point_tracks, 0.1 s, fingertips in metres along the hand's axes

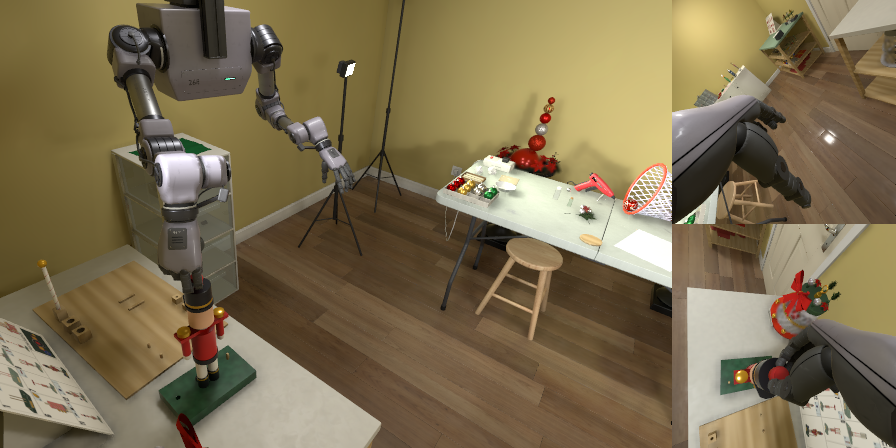R -289 110 833, -14 63 77, 15 78 -61, 19, tips 19 28 124, 22 62 125, 5 63 125, -12 43 56, -28 40 51. L -8 -148 1529, 8 85 52, -64 -36 68, 96, tips 15 12 123, 26 -105 124, 5 -106 125, -16 -106 122, -40 -102 103. Base. Camera 898, 7 -85 -51
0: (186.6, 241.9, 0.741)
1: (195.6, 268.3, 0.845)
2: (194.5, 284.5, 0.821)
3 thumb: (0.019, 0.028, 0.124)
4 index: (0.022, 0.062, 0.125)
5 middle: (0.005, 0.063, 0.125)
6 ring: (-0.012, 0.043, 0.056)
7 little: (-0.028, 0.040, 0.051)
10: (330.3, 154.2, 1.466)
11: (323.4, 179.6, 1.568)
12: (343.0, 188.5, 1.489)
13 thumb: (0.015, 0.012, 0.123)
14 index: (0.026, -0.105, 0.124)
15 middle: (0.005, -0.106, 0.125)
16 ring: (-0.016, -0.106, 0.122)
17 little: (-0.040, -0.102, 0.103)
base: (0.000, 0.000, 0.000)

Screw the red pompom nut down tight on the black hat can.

0: (186.7, 241.9, 0.741)
1: (195.5, 271.3, 0.840)
2: (194.8, 281.3, 0.826)
3 thumb: (0.020, 0.055, 0.114)
4 index: (0.021, 0.051, 0.121)
5 middle: (0.005, 0.049, 0.118)
7 little: (-0.028, 0.041, 0.051)
10: (330.3, 154.2, 1.466)
11: (323.4, 179.5, 1.568)
12: (343.0, 188.4, 1.490)
